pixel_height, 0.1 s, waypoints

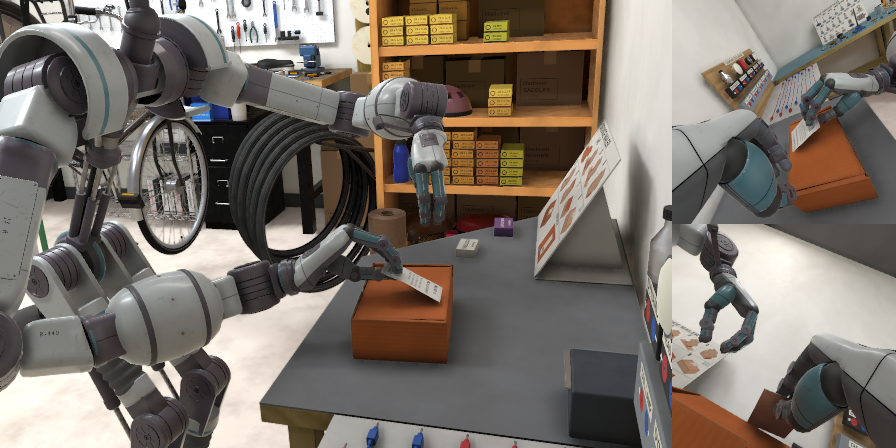R 72 462 1099, 92 38 -7, 38 -92 -3, 0, tips 22 47 153, 30 63 153, 6 65 153. L 157 416 1250, 0 99 -17, -5 17 98, 20, tips 21 -38 153, 30 -78 155, 6 -78 154. Base. Camera 591, -2 32 95, 100 6 0

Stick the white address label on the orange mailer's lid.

R386275113500500498500t501510497i500493497m500496498 L427213176500500500501t500500500i500500500m500500500 B500500500
